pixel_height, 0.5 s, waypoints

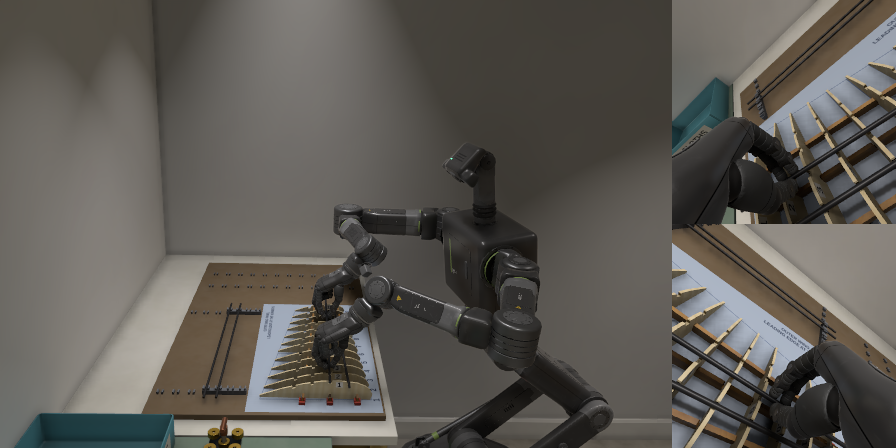R 0 757 1525, -7 100 -4, -100 -8 -3, 1, tips 15 38 124, 24 54 125, 7 54 125, -10 42 56, -22 42 51. L 10 744 1240, -7 100 -4, 100 7 3, 1, tips 15 -38 124, 23 -55 126, 6 -55 126, -10 -43 56, -22 -42 51. Base. Camera 820, 1 31 95, 100 -4 0

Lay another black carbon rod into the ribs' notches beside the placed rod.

R325314057499500500499t501510497i499495498m499495498r500500501l500500501 L329363071499500500499t502488496i499505498m500505498r500500500l500500500 B500500500
